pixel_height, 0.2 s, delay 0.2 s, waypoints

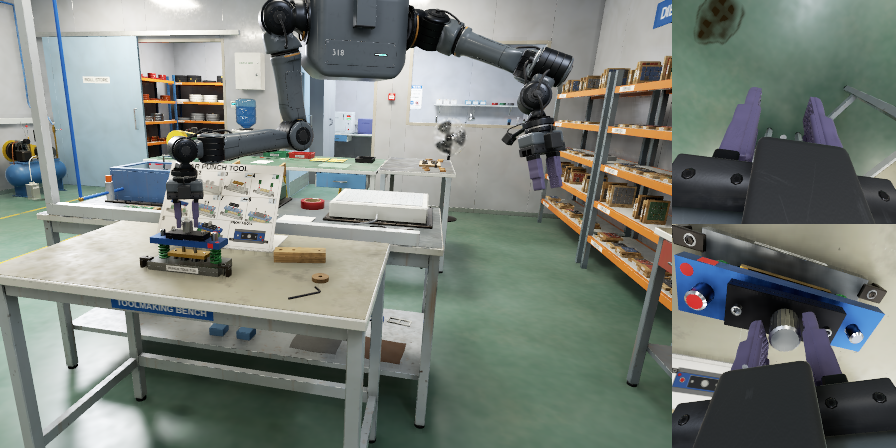R -417 326 1180, 0 100 0, -97 0 -25, 35. L 511 162 1013, 18 95 -26, -93 8 -35, 42. Base. Camera 463, 1 26 97, 100 -2 0

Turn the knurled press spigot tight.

R187222136500498500465 L546183301 B500500500
